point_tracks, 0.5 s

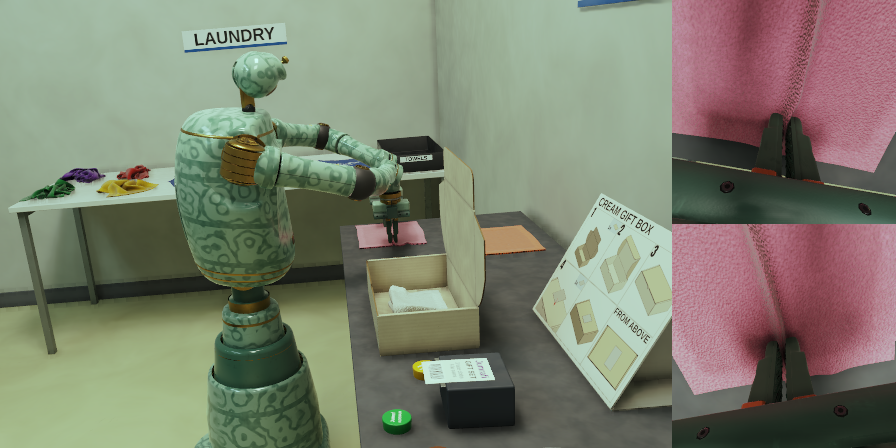R 179 46 2060, 8 96 27, 100 -8 0, 6. L 176 -3 2233, 8 96 26, -100 8 0, 6. Base. Camera 638, -8 -96 -27
0: (389.6, 200.7, 2.027)
1: (387.7, 238.0, 2.060)
2: (395.9, 237.3, 2.060)
10: (384.6, 187.7, 2.202)
11: (382.8, 222.4, 2.233)
12: (390.3, 221.8, 2.233)
base: (0.000, 0.000, 0.000)

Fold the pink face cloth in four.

0: (390.1, 200.3, 2.027)
1: (389.0, 237.6, 2.059)
2: (395.3, 237.1, 2.059)
10: (384.9, 187.3, 2.201)
11: (383.8, 221.9, 2.233)
12: (389.6, 221.4, 2.233)
